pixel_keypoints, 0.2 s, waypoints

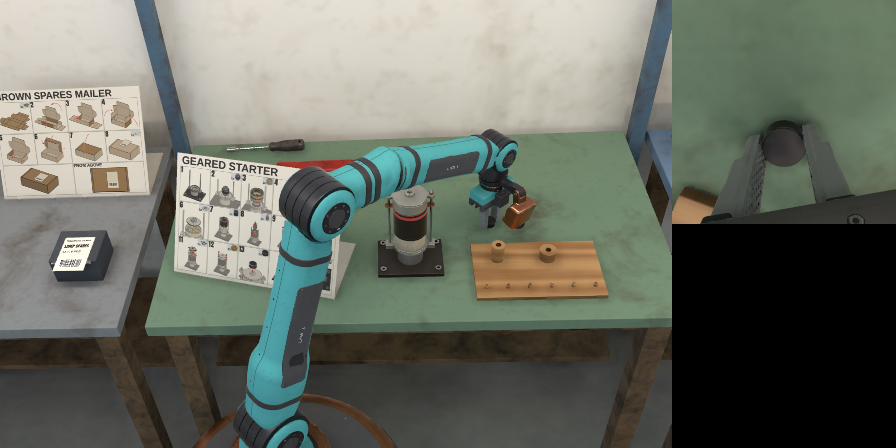R 392 -11 1988, 7 73 68, 78 -46 41, 30. Base. Camera 1391, -7 -73 -68

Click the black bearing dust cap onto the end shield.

R654436497646495498657484496 B500500500
